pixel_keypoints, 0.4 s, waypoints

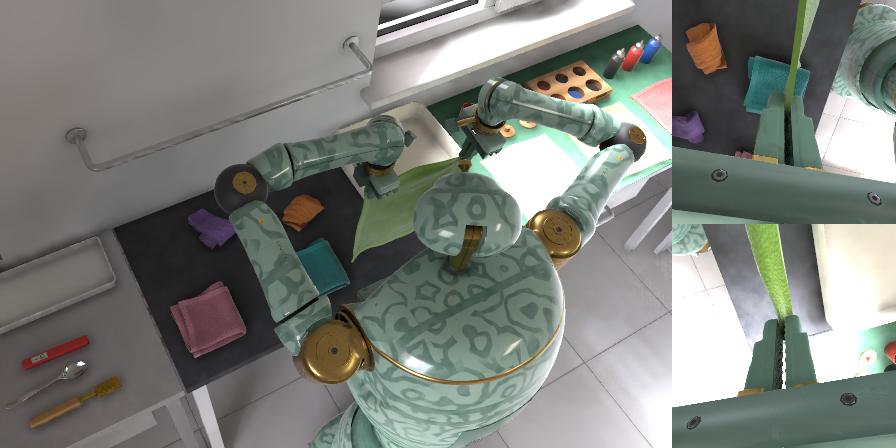R 301 -159 1498, -17 46 87, -47 -82 34, 5. L 76 -70 1405, -7 43 90, 46 81 -35, 3. Base. Camera 1451, 6 -56 -83

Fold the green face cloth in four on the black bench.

R647350499632404499624388500 L540407500535455501532445499 B500500500
